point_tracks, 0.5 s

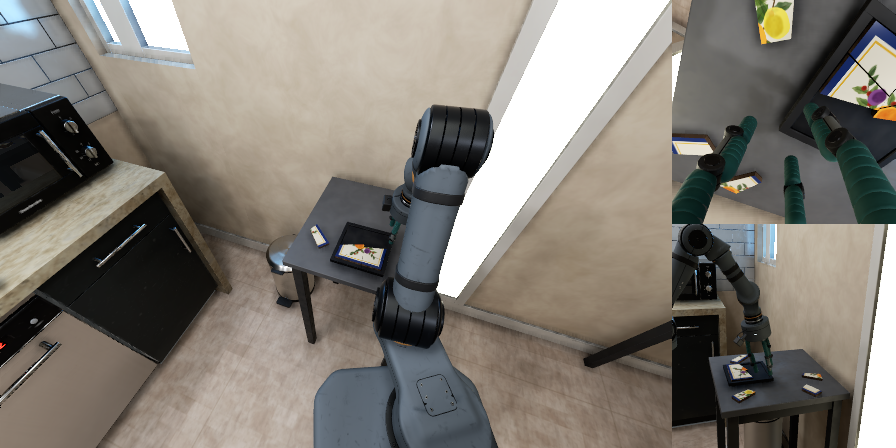R 200 27 860, 2 47 88, -61 70 -37, 59. Base. Camera 1548, 0 -67 -74
0: (404.9, 212.5, 0.754)
1: (403.3, 222.7, 0.874)
2: (390.4, 240.2, 0.845)
base: (0.000, 0.000, 0.000)

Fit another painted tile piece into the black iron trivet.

0: (429.7, 196.4, 0.797)
1: (424.6, 206.3, 0.918)
2: (416.9, 224.8, 0.889)
